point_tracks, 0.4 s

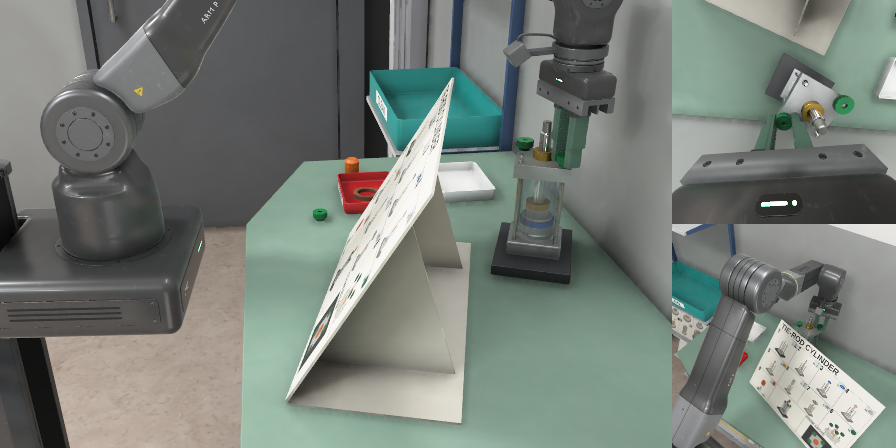R 314 -94 992, 2 90 43, -27 -41 87, 21. Base. Camera 531, -2 -90 -44
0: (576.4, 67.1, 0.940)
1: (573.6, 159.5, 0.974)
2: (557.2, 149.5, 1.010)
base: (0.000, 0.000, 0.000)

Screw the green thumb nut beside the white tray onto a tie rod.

0: (576.3, 67.6, 0.940)
1: (561.5, 156.9, 0.986)
2: (567.7, 152.9, 0.999)
